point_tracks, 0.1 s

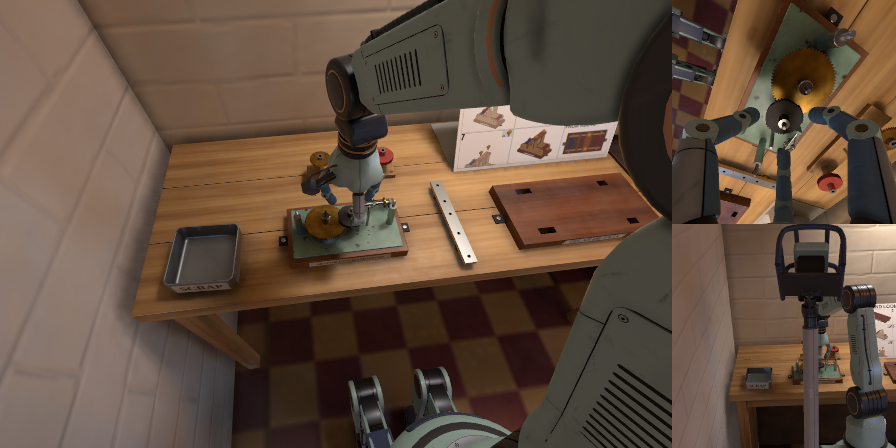R 31 -36 588, -1 55 84, -12 -83 54, 63, tips 0 -40 147, 35 20 147, -34 20 147. Base. Camera 575, 0 -56 -83
0: (354.9, 159.4, 0.488)
1: (354.2, 222.2, 0.565)
2: (347.8, 187.7, 0.611)
3: (0.000, -0.040, 0.147)
4: (0.035, 0.020, 0.147)
5: (-0.034, 0.020, 0.147)
base: (0.000, 0.000, 0.000)

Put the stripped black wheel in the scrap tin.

0: (354.7, 161.2, 0.492)
1: (354.0, 223.2, 0.570)
2: (347.7, 189.0, 0.615)
3: (0.000, -0.039, 0.146)
4: (0.034, 0.020, 0.147)
